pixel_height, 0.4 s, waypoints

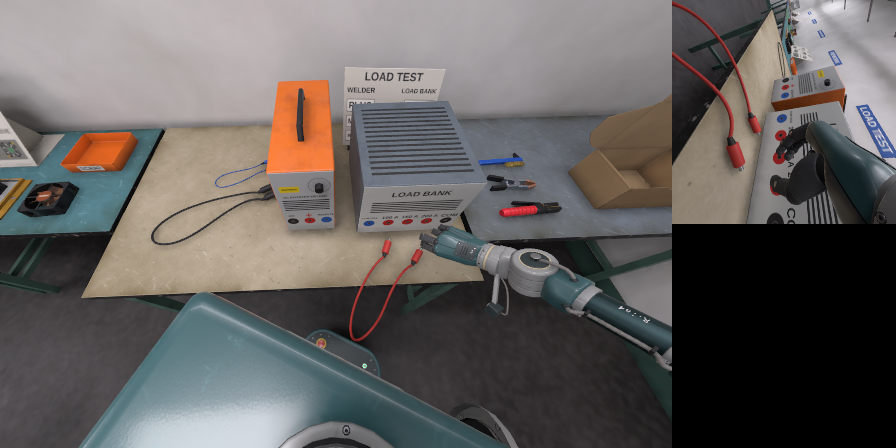R 268 570 270, -3 78 63, -96 -20 20, 29, tips 15 25 124, 24 69 125, 6 69 125, -10 41 63, -21 39 59. Base. Head 24 60. Camera 671, 0 87 50, 100 0 0

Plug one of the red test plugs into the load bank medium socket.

R430250080493535493501t500499500i499500500m500500500r500499502l500500501 B500500500
